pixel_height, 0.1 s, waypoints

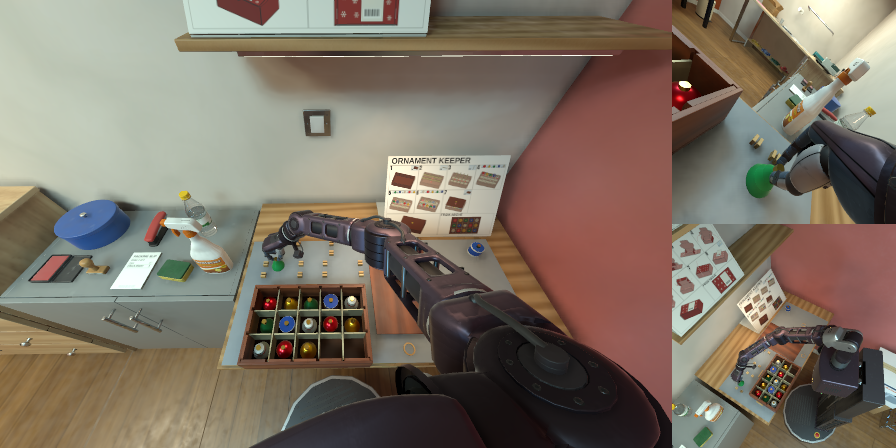R -200 643 388, -6 100 0, -100 -6 -1, 1, tips 13 30 105, 13 50 105, 5 37 59, -8 34 52, -18 33 47. Base. Head -20 50. Camera 703, 0 77 64, 100 0 0

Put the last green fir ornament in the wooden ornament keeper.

R275257061500500500499t501506498i501494498m500500500r500500501l500500500 B500500500 E502500
